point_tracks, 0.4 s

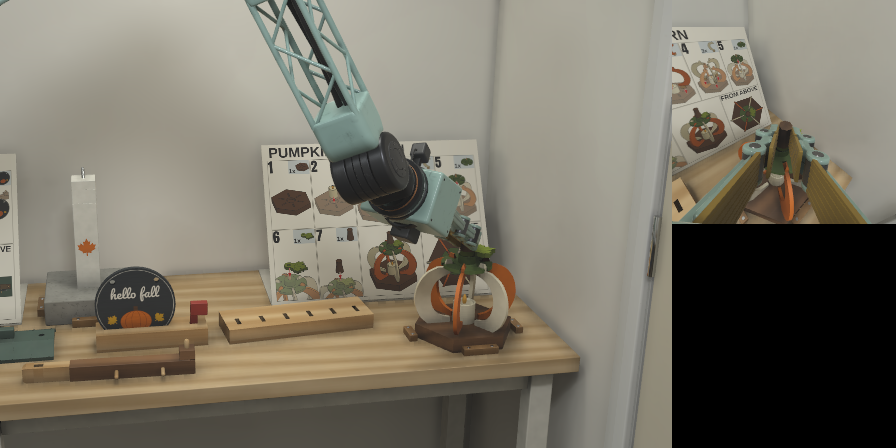R 209 20 1712, 48 28 83, 82 19 -54, 18. Camera 728, 2 -95 -31
0: (432.5, 213.6, 1.612)
1: (451.7, 232.5, 1.722)
2: (472.2, 237.1, 1.701)

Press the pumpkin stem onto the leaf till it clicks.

0: (432.6, 214.0, 1.612)
1: (446.5, 231.8, 1.727)
2: (477.3, 239.0, 1.696)
